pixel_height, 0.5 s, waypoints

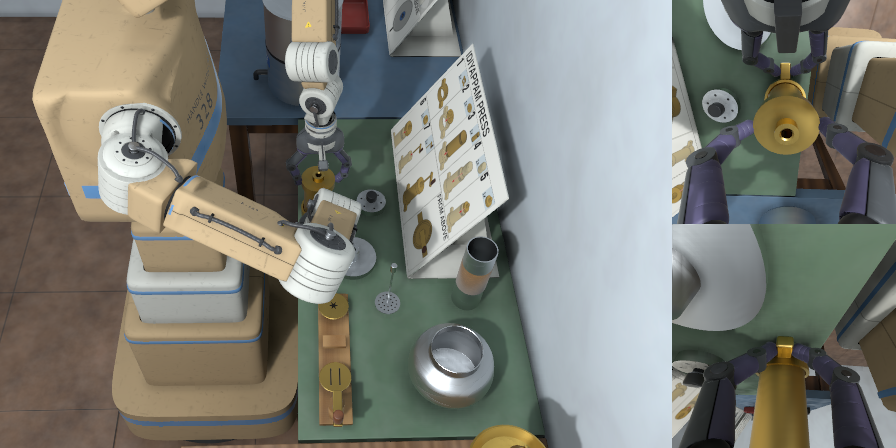R 0 1203 882, -5 85 52, -99 0 -10, 13, tips 0 -15 146, 0 15 146. L -2 1103 934, 0 100 0, -99 0 -12, 65, tips 0 44 146, 0 -38 147. Base. Camera 1219, 2 80 59, 100 -3 0

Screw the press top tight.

R319226016500500500487t500507497i500489496 L318176116500444499517t500506500i500489500 B500500500
